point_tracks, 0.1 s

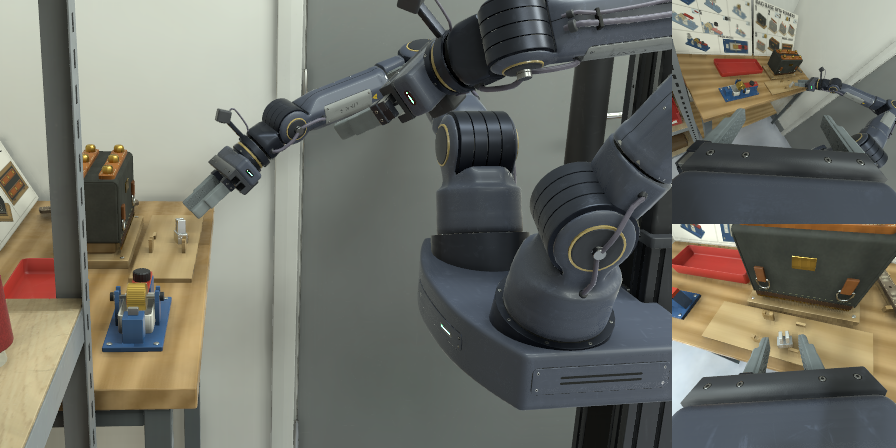R -250 -31 1647, -72 69 -12, -42 -29 86, 41. L 45 -145 1107, -61 21 76, 54 -59 60, 110. Base. Camera 551, 3 -95 -30
0: (243.4, 159.3, 1.662)
1: (199.2, 210.1, 1.621)
2: (189.2, 200.6, 1.673)
10: (443.1, 66.8, 1.016)
11: (399.6, 74.0, 1.146)
12: (343.1, 129.9, 1.068)
base: (0.000, 0.000, 0.000)

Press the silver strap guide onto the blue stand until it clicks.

0: (243.3, 159.6, 1.661)
1: (199.1, 210.5, 1.621)
2: (189.1, 201.0, 1.673)
10: (443.3, 66.8, 1.016)
11: (399.8, 73.9, 1.146)
12: (343.3, 129.8, 1.068)
